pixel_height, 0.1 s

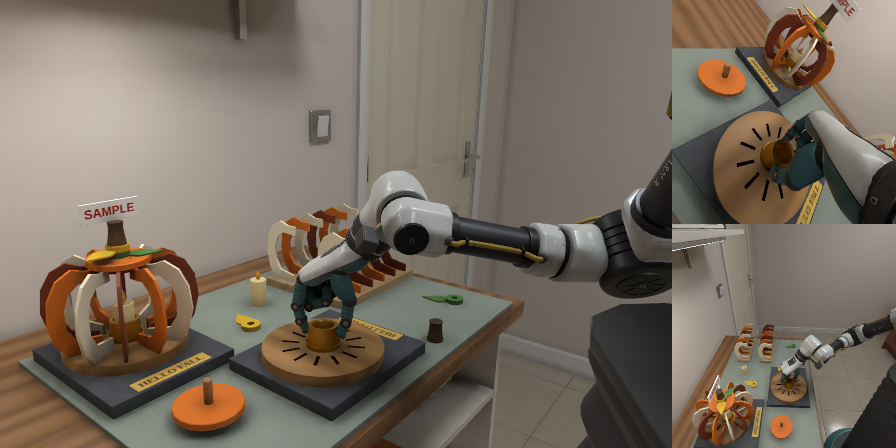R -17 349 728, 0 100 1, -95 0 30, 24, tips 14 20 124, 15 74 125, 6 45 63, -10 42 56, -22 42 51. Base. Camera 422, 0 25 97, 100 -1 0

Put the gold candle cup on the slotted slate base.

R322327072500500500485t501505499i501494499m500500500r500500500l500500500 B500500500
